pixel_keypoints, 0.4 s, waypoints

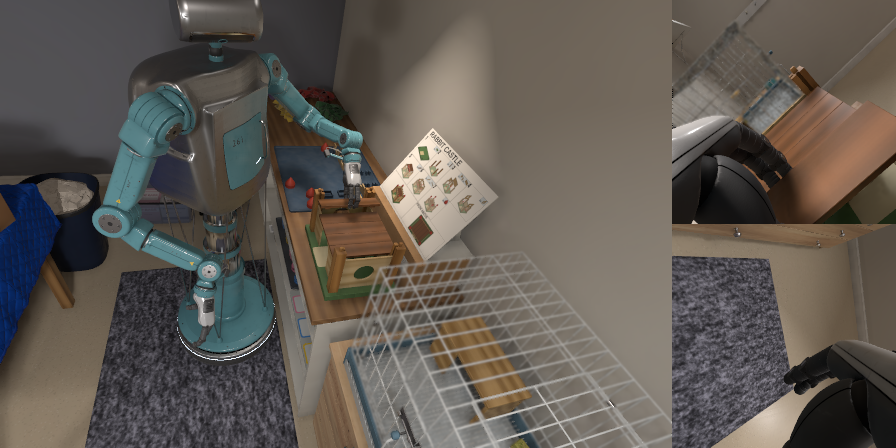R -453 321 1131, -68 53 51, 41 85 -34, 96, tips 15 -12 123, 21 106 124, 4 106 125. L 47 -82 1287, -10 86 49, -28 -50 82, 46, tips 15 -16 124, 22 -77 125, 4 -78 125. Base. Camera 1774, 15 -74 -65

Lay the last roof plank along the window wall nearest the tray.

R377625500t500500500m500500500 L515424508509465502514474512t502467490i499521495m500512498 B500500500
